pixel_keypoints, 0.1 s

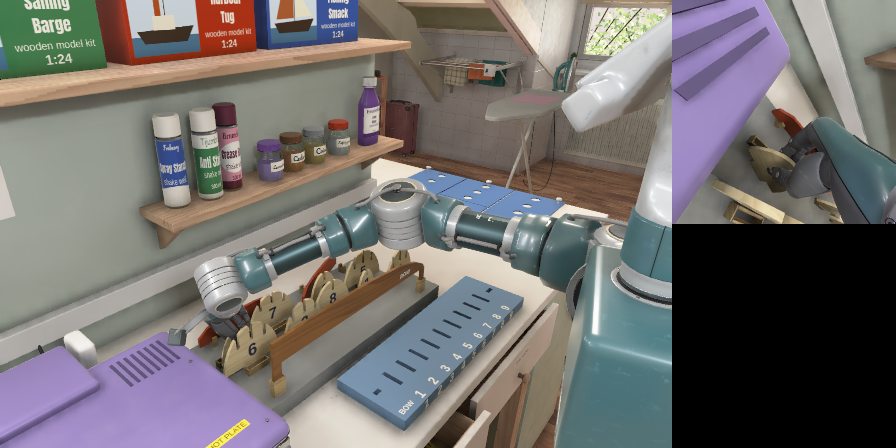R -194 229 977, 37 73 58, -69 -20 69, 0, tips 16 39 124, 20 56 127, 4 53 125, -13 49 122, -29 58 109. Base. Camera 686, 0 -91 -42

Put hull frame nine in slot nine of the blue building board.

R369610498403671500399668496t500521491i500489496m500496498r501497499l500500500 B500500500
